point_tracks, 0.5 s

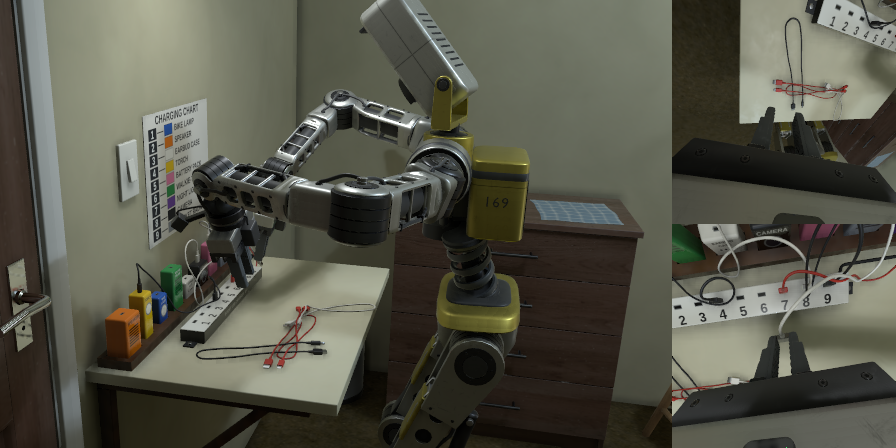R -183 71 1662, -23 91 36, 12 -34 93, 15. L -167 93 1258, 15 81 57, 20 -59 78, 26. Base. Camera 672, 3 -96 -29
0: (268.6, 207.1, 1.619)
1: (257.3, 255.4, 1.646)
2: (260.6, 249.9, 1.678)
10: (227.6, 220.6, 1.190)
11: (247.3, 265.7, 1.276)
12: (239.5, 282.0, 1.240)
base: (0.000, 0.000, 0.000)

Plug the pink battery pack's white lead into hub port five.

0: (256.8, 233.0, 1.571)
1: (225.3, 270.0, 1.604)
2: (228.2, 266.9, 1.623)
10: (227.6, 220.5, 1.189)
11: (247.2, 265.6, 1.276)
12: (239.5, 282.0, 1.240)
